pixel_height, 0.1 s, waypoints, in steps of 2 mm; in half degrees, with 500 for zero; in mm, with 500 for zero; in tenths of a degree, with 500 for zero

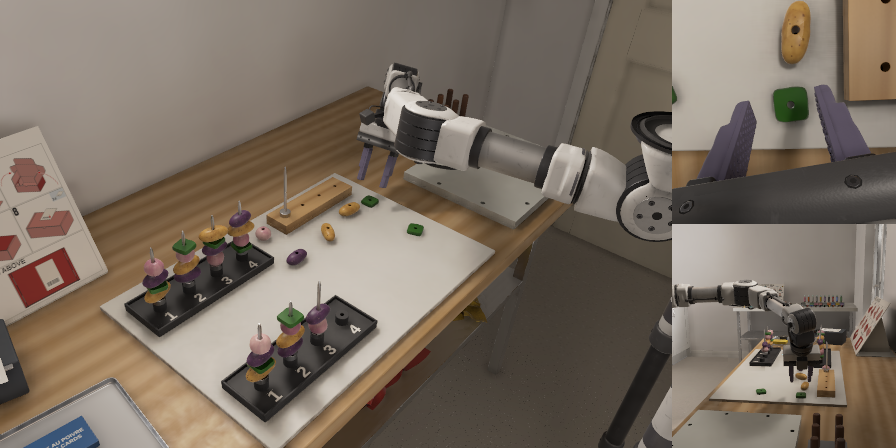R 117 747 1219, -22 90 -36, -86 0 52, 46. Base. Camera 1643, 3 58 81, 100 -5 0

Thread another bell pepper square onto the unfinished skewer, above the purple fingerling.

R370186437500500500497 B500500500
